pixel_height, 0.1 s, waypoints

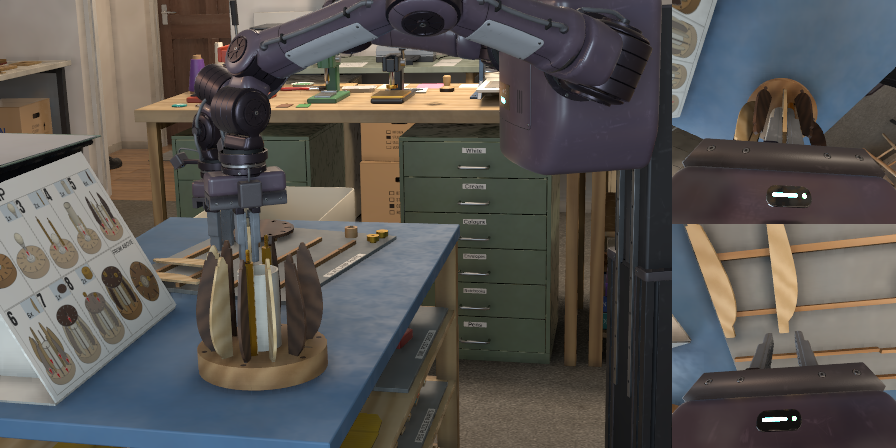R -225 508 1970, 0 100 1, 43 0 90, 31. L -141 422 1566, 0 100 0, 96 0 27, 4. Base. Camera 574, -1 24 97, 100 4 0

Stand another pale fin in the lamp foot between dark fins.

R221241066 L249258143500500500496 B499500500
